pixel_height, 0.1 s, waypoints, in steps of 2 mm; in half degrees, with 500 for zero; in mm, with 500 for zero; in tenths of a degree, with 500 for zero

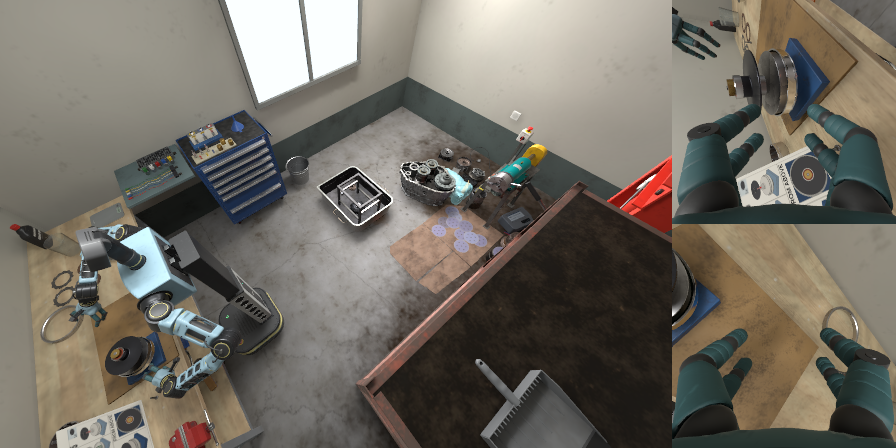R -1280 1233 266, -47 80 -38, -88 -42 20, 75, tips 19 -46 131, 19 46 131, -19 46 131, -19 -46 131. L -902 1305 45, -83 48 30, 46 88 -13, 48, tips 19 32 131, 19 -32 131, -19 -32 131, -19 32 131. Base. Camera 2365, -4 84 54, 100 5 0

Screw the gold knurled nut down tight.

R084308565486500518499t500500500i500500500m500500500r500500500 L155370530500500500499t500501499i500500500m500500500r500500499 B500500500
